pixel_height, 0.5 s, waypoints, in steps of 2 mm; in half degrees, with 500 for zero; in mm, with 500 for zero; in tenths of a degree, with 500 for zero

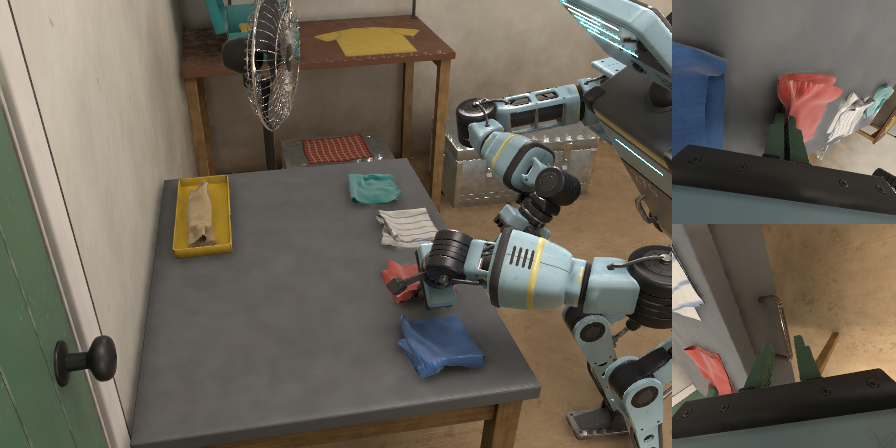R 328 816 1147, -55 83 -9, 81 56 16, 27. L 156 772 992, -10 79 60, -13 -61 78, 3. Base. Camera 1554, -1 53 85, 100 2 0

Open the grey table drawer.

R473285339498502500500 L423289391500500500501 B500500500
